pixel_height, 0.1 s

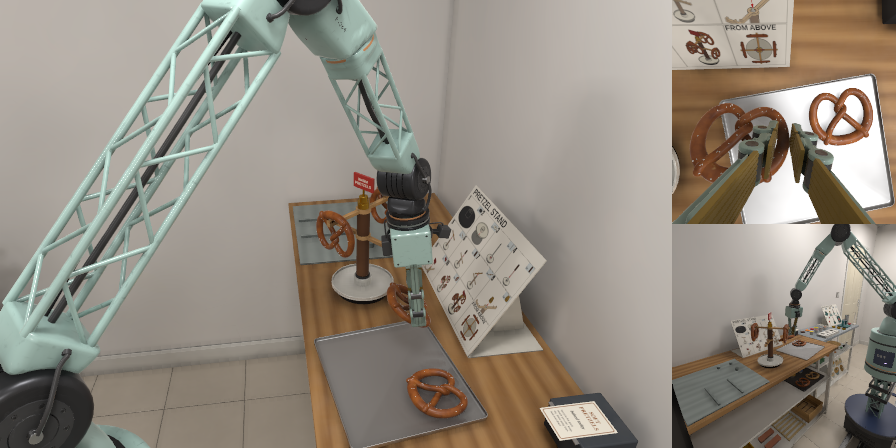R 176 729 931, 14 99 -3, -5 -2 -100, 19. Base. Camera 862, -1 47 88, 100 2 0

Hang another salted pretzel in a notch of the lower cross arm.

R414307139502511516482 B500500500
